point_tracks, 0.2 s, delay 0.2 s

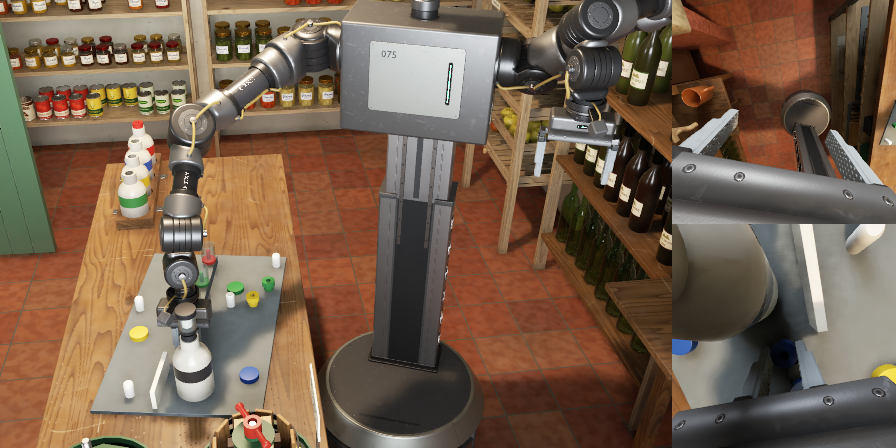R -329 279 1635, -1 90 43, -100 -2 3, 30. L 442 -96 1384, -1 83 55, -97 -14 20, 110. Base. Camera 1187, 1 -83 -55
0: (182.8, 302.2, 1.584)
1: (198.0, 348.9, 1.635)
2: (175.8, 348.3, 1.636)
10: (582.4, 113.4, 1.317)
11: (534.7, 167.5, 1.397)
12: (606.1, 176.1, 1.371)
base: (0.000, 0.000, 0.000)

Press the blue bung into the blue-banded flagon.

0: (177.0, 268.5, 1.563)
1: (189.4, 317.0, 1.614)
2: (172.8, 316.3, 1.615)
10: (582.3, 113.0, 1.318)
11: (534.6, 167.1, 1.397)
12: (606.0, 175.8, 1.372)
